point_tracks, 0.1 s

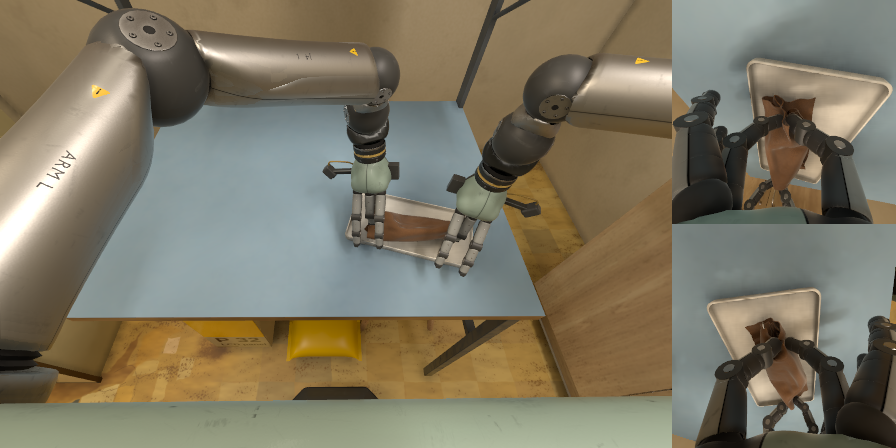R 244 12 622, -9 58 81, -32 75 -57, 1, tips 0 -12 144, 23 93 136, 0 8 147, -23 93 136. L 85 -16 663, 14 76 63, 27 -65 71, 0, tips 0 11 143, 23 -78 145, 0 -6 144, -23 -78 145. Base. Camera 576, 0 -57 -82
0: (482.7, 189.7, 0.524)
1: (454.7, 224.8, 0.628)
2: (453.7, 232.8, 0.615)
3: (0.000, -0.012, 0.144)
4: (0.023, 0.093, 0.136)
5: (0.000, 0.008, 0.147)
6: (-0.023, 0.093, 0.136)
10: (370.1, 167.6, 0.587)
11: (374.7, 212.9, 0.670)
12: (373.1, 218.6, 0.656)
13: (0.000, 0.011, 0.143)
14: (0.023, -0.078, 0.145)
15: (0.000, -0.006, 0.144)
16: (-0.023, -0.078, 0.145)
base: (0.000, 0.000, 0.000)

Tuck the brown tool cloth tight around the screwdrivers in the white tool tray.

0: (482.8, 189.6, 0.524)
1: (454.7, 225.0, 0.627)
2: (453.7, 232.5, 0.616)
3: (0.000, -0.007, 0.143)
5: (0.000, -0.001, 0.143)
6: (-0.023, 0.093, 0.137)
10: (370.0, 167.5, 0.587)
11: (374.7, 212.9, 0.670)
12: (373.0, 218.6, 0.656)
13: (0.000, -0.012, 0.130)
15: (0.000, 0.026, 0.123)
